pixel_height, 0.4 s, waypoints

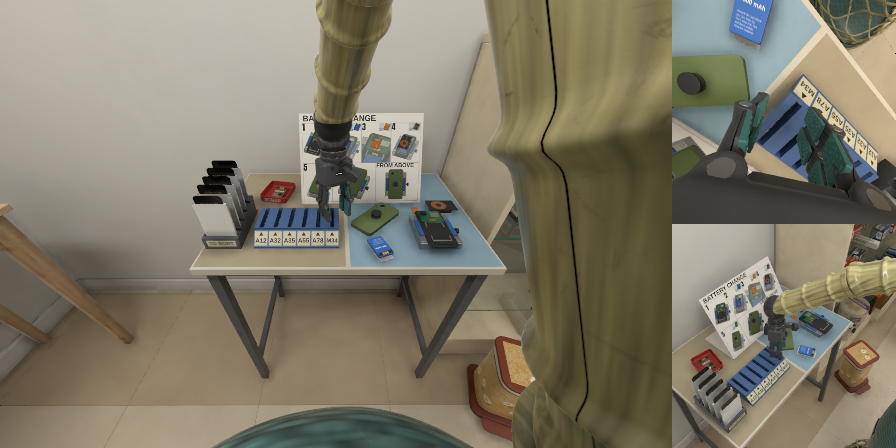R -2 378 533, 2 100 -5, -89 0 -45, 49. Base. Camera 467, 0 63 78, 100 0 0

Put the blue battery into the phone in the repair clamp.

R382229077500512499500 B500500500
